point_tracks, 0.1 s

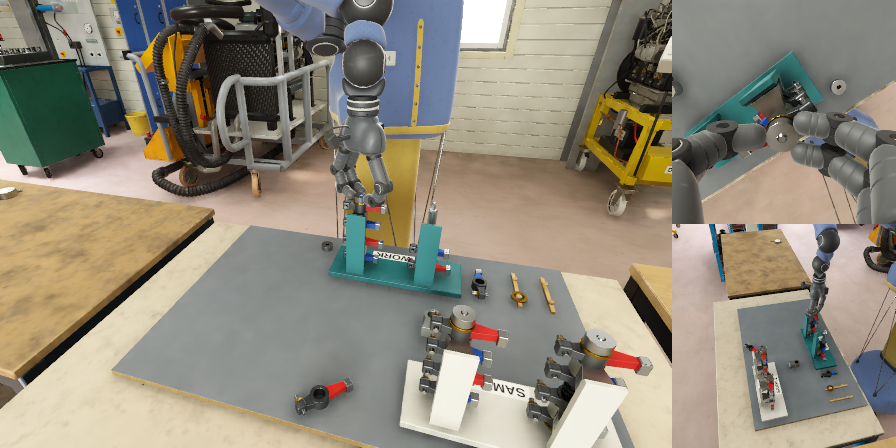R 53 -53 743, 1 86 51, -56 -41 72, 21, tips 0 -26 159, 15 17 160, -15 17 161. Base. Camera 525, -1 -86 -51
0: (361.1, 142.7, 0.682)
1: (365.8, 201.5, 0.728)
2: (353.8, 194.4, 0.758)
3: (0.000, -0.026, 0.159)
4: (0.015, 0.017, 0.160)
5: (-0.015, 0.017, 0.161)
base: (0.000, 0.000, 0.000)

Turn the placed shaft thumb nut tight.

0: (361.0, 142.7, 0.683)
1: (364.4, 201.3, 0.729)
2: (355.3, 194.4, 0.758)
3: (0.000, -0.023, 0.158)
4: (0.015, 0.015, 0.159)
5: (-0.015, 0.015, 0.160)
